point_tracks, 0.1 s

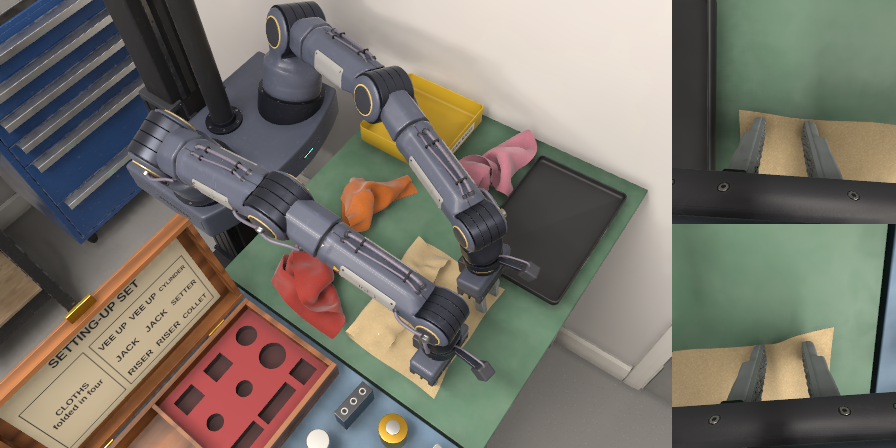R 187 265 1100, 13 56 82, -62 69 -38, 33. L 291 143 1166, 24 62 74, -62 69 -38, 33. Camera 1091, -10 -55 -83
0: (438.6, 342.3, 1.002)
1: (445.6, 357.5, 1.110)
2: (429.5, 380.0, 1.090)
10: (482.3, 261.3, 1.077)
11: (478.7, 307.5, 1.156)
12: (493.1, 287.1, 1.176)

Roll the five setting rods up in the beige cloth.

0: (439.2, 342.7, 1.004)
1: (445.4, 358.8, 1.111)
2: (430.6, 379.5, 1.093)
10: (481.8, 262.2, 1.078)
11: (478.9, 307.3, 1.158)
12: (492.0, 288.9, 1.177)
